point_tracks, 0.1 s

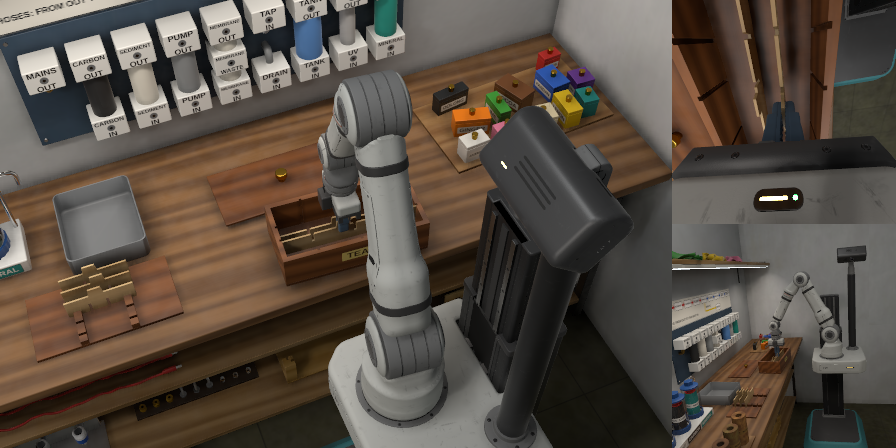R 13 0 1758, 3 63 78, 30 74 -60, 3. Base. Camera 1463, -3 -62 -78
0: (339.9, 184.7, 1.665)
1: (339.7, 218.7, 1.765)
2: (343.1, 227.0, 1.751)
base: (0.000, 0.000, 0.000)

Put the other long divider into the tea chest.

0: (340.2, 190.4, 1.678)
1: (340.2, 224.4, 1.778)
2: (343.1, 231.6, 1.765)
